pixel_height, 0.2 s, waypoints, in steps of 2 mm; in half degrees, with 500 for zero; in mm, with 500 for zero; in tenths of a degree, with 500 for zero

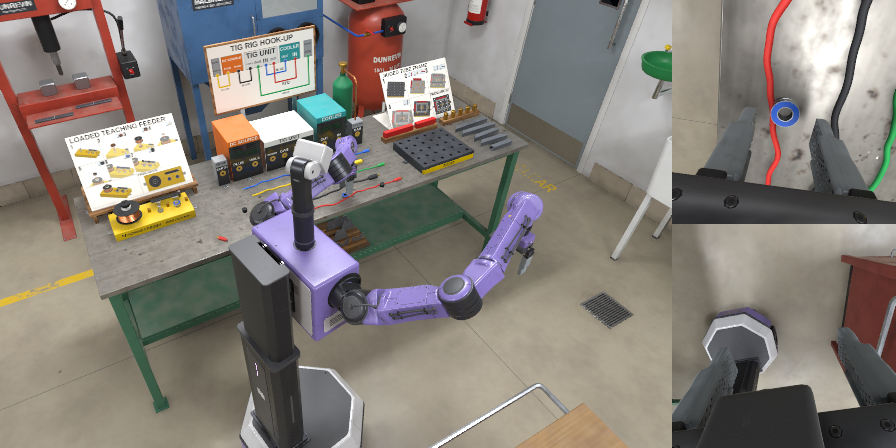R 526 1075 1077, 0 100 0, 62 0 -78, 94. L 48 1297 1736, 0 100 0, -49 0 87, 50. Base. Camera 2197, 0 65 76, 100 0 0

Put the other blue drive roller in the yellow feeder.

R507259561 L345189445 B500500500
